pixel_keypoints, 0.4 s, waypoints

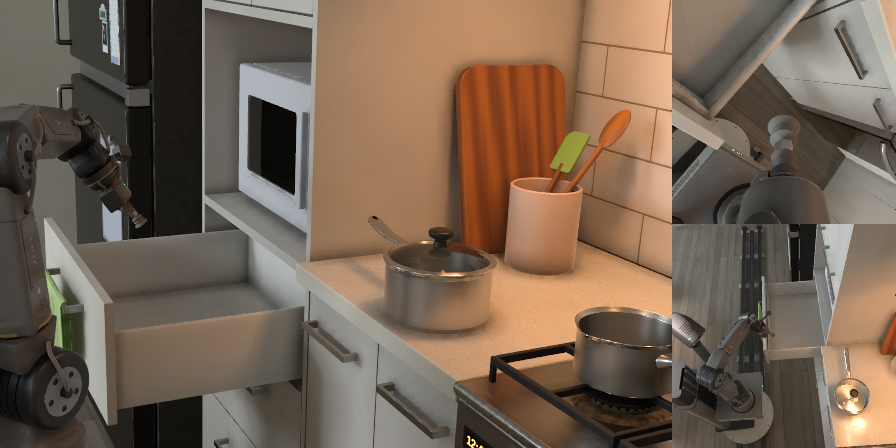R -342 -1 1683, 53 76 38, 85 -50 -18, 40. Base. Camera 796, 4 -96 -27

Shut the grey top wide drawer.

R193498517245565518263522522
